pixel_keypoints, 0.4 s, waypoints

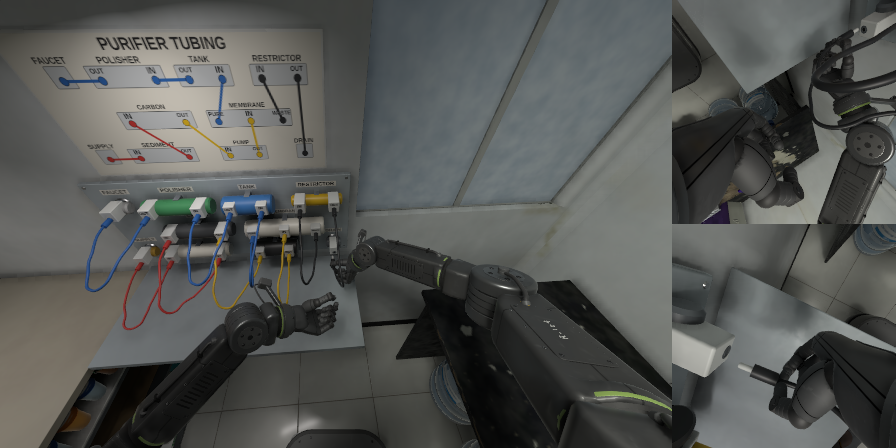R -15 153 758, -89 12 45, 39 70 59, 0, tips 15 30 91, 16 44 92, 6 38 52, -9 36 46, -19 35 43. L 5 176 518, 91 -39 13, -17 -65 -74, 14, tips 14 -21 90, 14 -58 91, 5 -36 62, -8 -34 55, -18 -33 50. Base. Head 0 44. Camera 746, 0 -72 -69

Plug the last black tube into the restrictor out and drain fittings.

R528564500t502515491i503485490m500500500r500500500l501501499 L426706516473664532476672538t500500500i500500500m500500500r500500500l501500499 E500500
